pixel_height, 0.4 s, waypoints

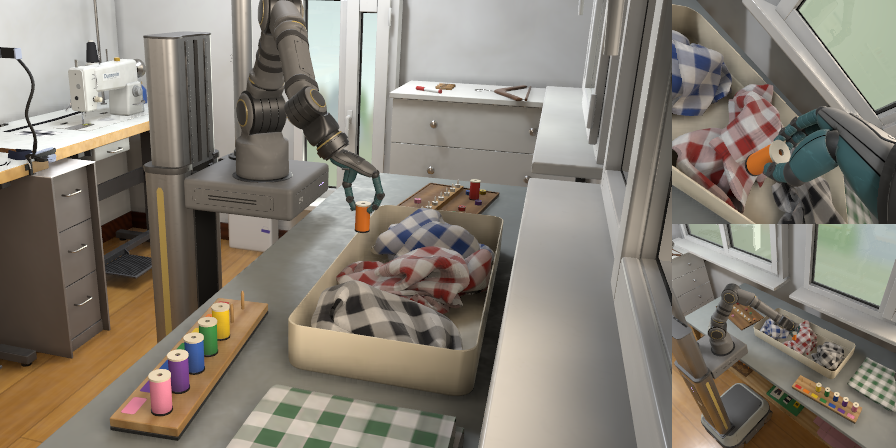R 60 397 1279, 5 100 -1, 95 -5 -32, 22, tips 13 21 104, 20 57 105, 5 56 105. Base. Camera 580, 1 32 95, 100 -2 0

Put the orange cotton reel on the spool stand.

R290221183500534500485t500516496i499493498m500492497 B500500500
